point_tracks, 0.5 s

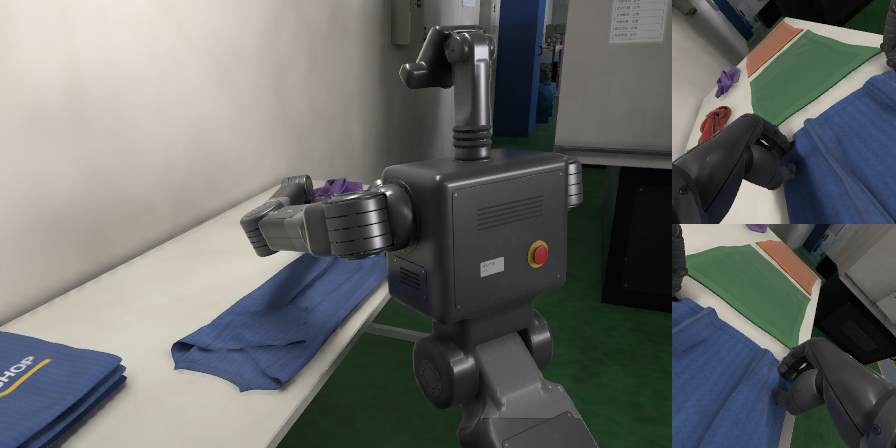R 152 83 1521, 3 94 34, 41 -32 85, 22, tips 15 28 124, 21 67 125, 4 63 125, -13 62 122, -28 64 109. L -38 59 1605, 3 94 34, -41 32 -85, 18, tips 15 -29 124, 21 -63 125, 4 -62 125, -13 -60 122, -28 -63 110. Base. Camera 1405, -3 -94 -33
0: (390.9, 211.7, 1.480)
1: (388.0, 256.2, 1.503)
2: (393.0, 250.5, 1.539)
3: (0.015, 0.028, 0.124)
4: (0.021, 0.067, 0.125)
5: (0.004, 0.063, 0.125)
6: (-0.013, 0.062, 0.122)
7: (-0.028, 0.064, 0.109)
10: (320.0, 203.8, 1.565)
11: (318.8, 245.7, 1.589)
12: (324.4, 241.1, 1.622)
13: (0.015, -0.029, 0.124)
14: (0.021, -0.063, 0.125)
15: (0.004, -0.062, 0.125)
16: (-0.013, -0.060, 0.122)
17: (-0.028, -0.063, 0.110)
base: (0.000, 0.000, 0.000)

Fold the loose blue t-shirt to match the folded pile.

0: (389.7, 214.0, 1.473)
1: (387.8, 257.9, 1.501)
2: (391.3, 253.8, 1.526)
3: (0.015, 0.033, 0.125)
4: (0.021, 0.060, 0.125)
5: (0.004, 0.054, 0.125)
6: (-0.013, 0.051, 0.122)
7: (-0.028, 0.054, 0.109)
10: (318.6, 206.5, 1.558)
11: (318.8, 247.5, 1.589)
12: (321.8, 245.1, 1.606)
13: (0.015, -0.037, 0.124)
14: (0.021, -0.052, 0.125)
15: (0.004, -0.052, 0.125)
16: (-0.013, -0.048, 0.122)
17: (-0.027, -0.052, 0.110)
